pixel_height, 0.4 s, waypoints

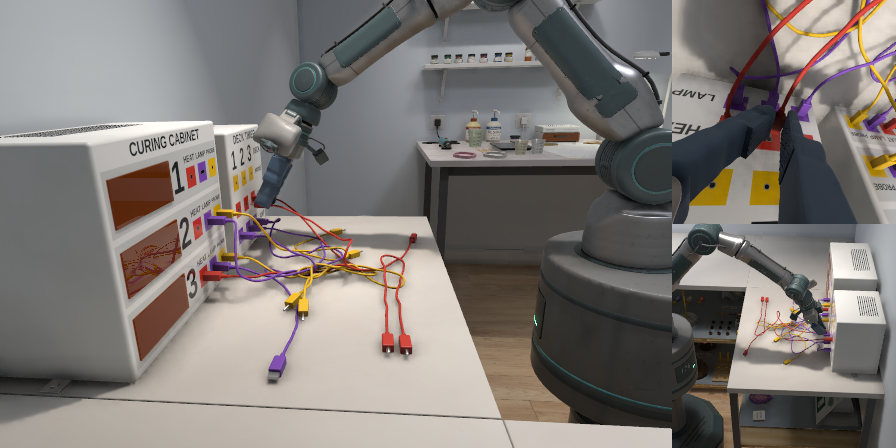R -153 208 845, -44 89 -12, -6 -17 -98, 12. Base. Camera 314, -1 30 96, 100 3 0

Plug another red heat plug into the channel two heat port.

R260200106500500500488
